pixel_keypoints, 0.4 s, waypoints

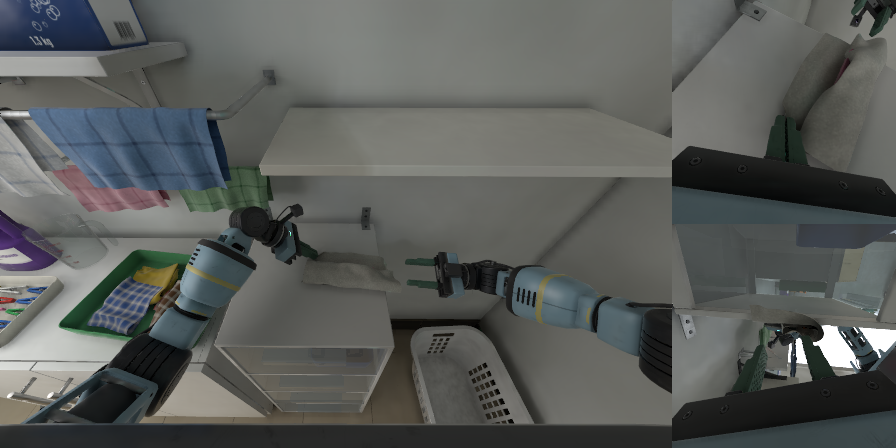R 202 129 603, -100 -6 6, -9 85 -51, 47. L -67 86 644, 63 44 64, 25 66 -70, 1. Base. Head 0 43. Camera 1398, 0 -73 -68

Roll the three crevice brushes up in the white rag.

R618570512573549498573581527 L443519503477547507475542498 B500500500 E499500
